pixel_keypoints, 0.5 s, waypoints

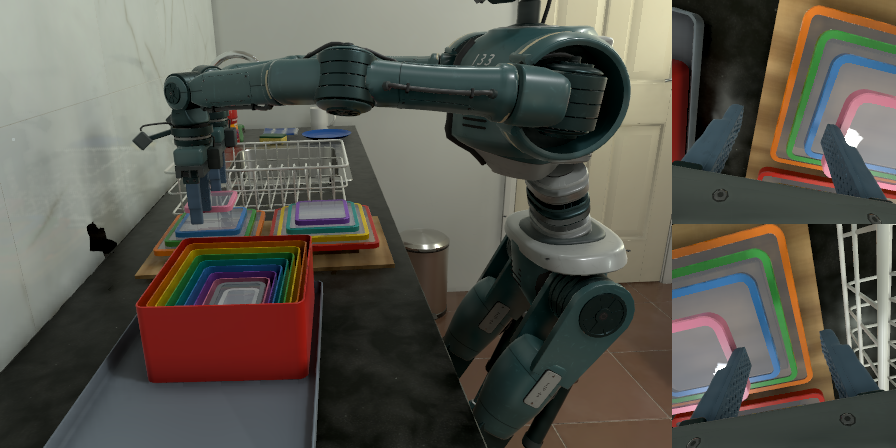R -249 -89 1174, 3 94 34, -4 -34 94, 61. L -241 -24 989, 3 95 32, -4 -32 95, 69. Base. Camera 415, -3 -94 -33

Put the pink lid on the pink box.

R387334419389435415396418427 L366359409380457420369482407
